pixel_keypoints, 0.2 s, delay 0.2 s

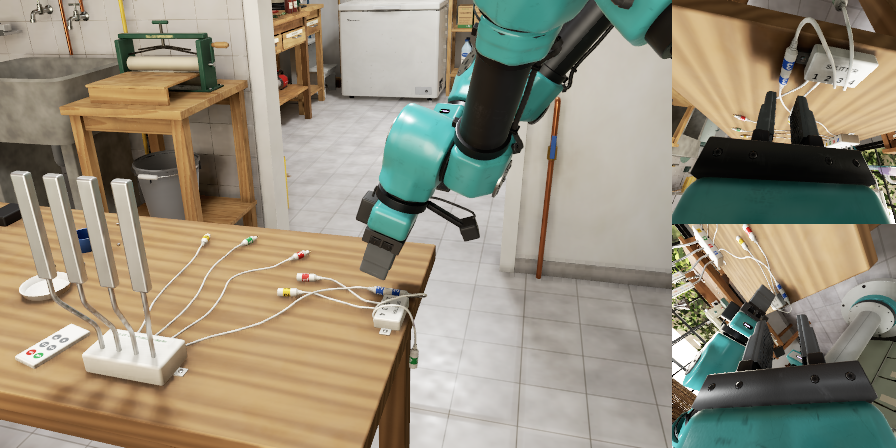R 153 -74 941, -46 87 -17, 58 45 68, 32. L 59 54 859, -26 83 50, -32 41 -85, 21. Camera 1300, -4 -91 -41

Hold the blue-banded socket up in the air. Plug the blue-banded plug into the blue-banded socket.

L553409396525537421535502430
